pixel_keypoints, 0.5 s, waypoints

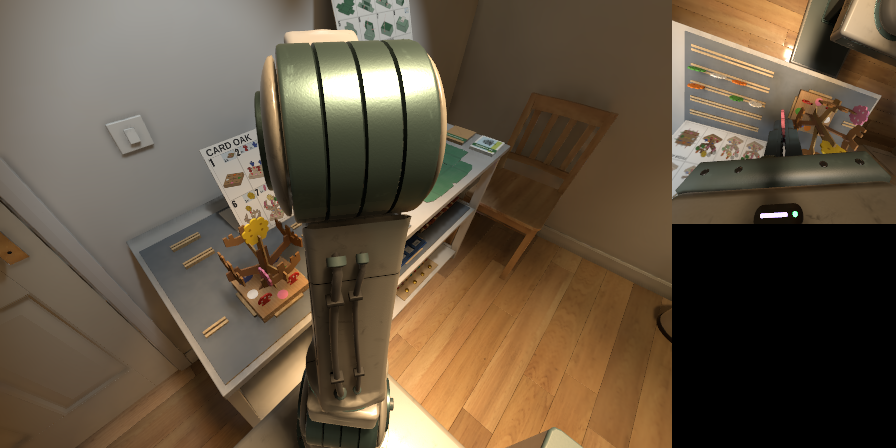R -50 -63 637, -1 71 70, -38 65 -66, 3. Base. Camera 684, 0 -71 -70

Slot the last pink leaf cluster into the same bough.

R450432424459500428452506438
